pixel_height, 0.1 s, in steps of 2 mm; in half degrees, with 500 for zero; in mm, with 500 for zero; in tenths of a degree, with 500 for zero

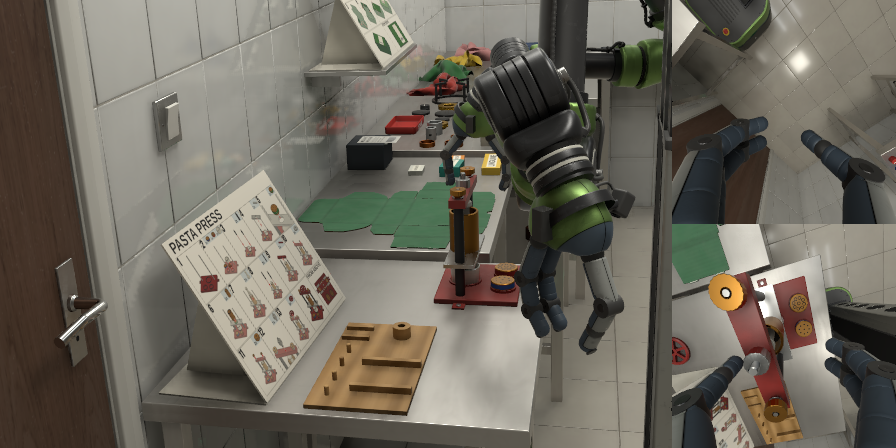R 238 516 1747, 0 100 0, 91 0 -41, 90, tips 0 -54 146, 12 53 147, -12 53 147. L 204 412 856, 0 100 0, 49 0 -87, 36, tips 0 27 145, 12 -26 146, -12 -26 147. Base. Camera 1522, -2 32 95, 100 7 0

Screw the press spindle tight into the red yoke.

R472178503500495500479t500512500i500489500m500489500 L567327555500500500501t500499500i500500500m500500500 B500500500
